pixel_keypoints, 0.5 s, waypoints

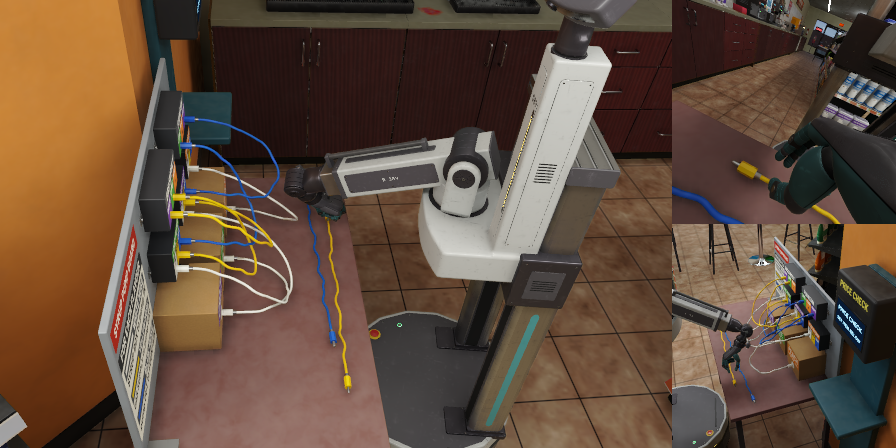R -22 -34 1963, -8 51 86, 99 -2 10, 23, tips 15 29 122, 23 67 123, 6 66 123, -9 32 78, -18 32 70. Base. Camera 2095, 6 -74 -66

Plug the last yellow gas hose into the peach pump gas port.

R493449518485481517498481517t500500500i500500500m500501500r500500499l500500501
